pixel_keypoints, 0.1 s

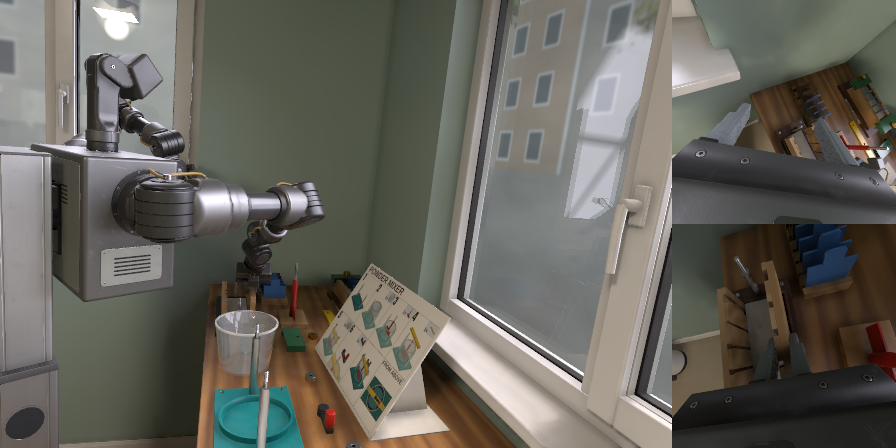R -287 220 1482, -23 67 70, 96 5 26, 16. L -465 -47 1554, 29 63 72, 92 3 -39, 90. Base. Camera 580, 10 -98 -16

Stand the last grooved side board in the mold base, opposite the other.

R418564500411596502418596499 L350444500 B500500500
